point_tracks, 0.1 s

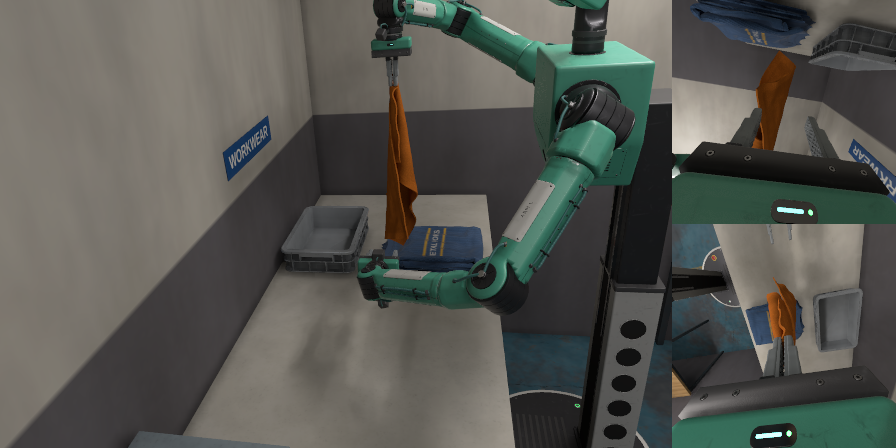R 167 -417 1575, 9 90 42, -98 0 22, 3. L 138 89 1582, 21 -31 93, -98 -1 21, 61. Base. Camera 1016, -9 -90 -43
0: (390.1, 37.6, 1.525)
1: (396.0, 80.3, 1.573)
2: (388.2, 80.8, 1.578)
10: (376.7, 268.9, 1.471)
11: (368.5, 252.9, 1.591)
12: (395.9, 253.5, 1.574)
base: (0.000, 0.000, 0.000)

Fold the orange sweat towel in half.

0: (390.1, 37.6, 1.522)
1: (396.2, 80.4, 1.570)
2: (388.0, 80.9, 1.575)
10: (376.5, 269.3, 1.469)
11: (368.3, 253.2, 1.589)
12: (395.8, 253.9, 1.572)
base: (0.003, 0.052, 0.000)
